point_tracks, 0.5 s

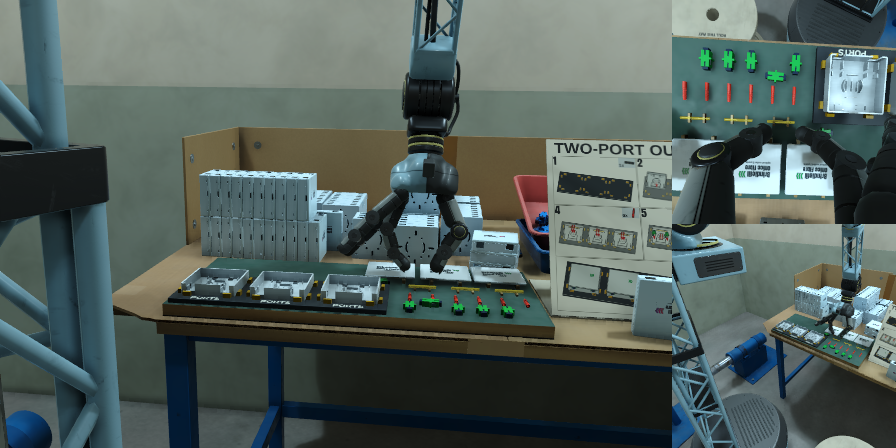R 141 58 1006, -6 99 -9, -99 -5 12, 31, tips 0 -28 176, 30 125 157, 0 26 178, -30 125 157. Base. Camera 339, 1 -98 -21
0: (422.8, 186.8, 1.017)
1: (434.8, 258.9, 1.003)
2: (404.1, 257.2, 1.010)
3: (0.000, -0.028, 0.176)
4: (0.030, 0.125, 0.157)
5: (0.000, 0.026, 0.178)
6: (-0.030, 0.125, 0.157)
base: (0.000, 0.000, 0.000)

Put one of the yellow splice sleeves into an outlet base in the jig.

0: (423.4, 190.6, 1.010)
1: (435.6, 263.3, 0.996)
2: (404.5, 261.6, 1.002)
